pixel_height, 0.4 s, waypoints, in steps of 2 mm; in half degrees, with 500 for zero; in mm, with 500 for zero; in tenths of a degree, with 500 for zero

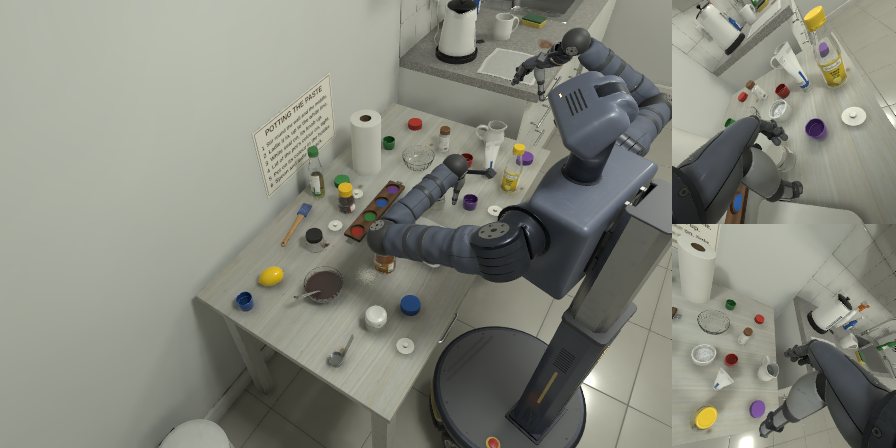R 555 849 1333, 0 100 0, -47 0 88, 96, tips 15 -12 123, 21 106 124, 4 106 125, -13 107 122, -28 104 102. L 315 1085 1121, 0 100 -1, -24 -1 -97, 65, tips 15 -7 125, 23 -87 126, 6 -87 125, -10 -40 66, -21 -40 59. Base. Camera 1957, -5 73 68, 100 7 0

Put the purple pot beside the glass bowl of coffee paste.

R527088554500500500500t500500500i500500500r500500500 L471187419500522500501t499501500i500499500m500500500r500500499l500500500 B500500500
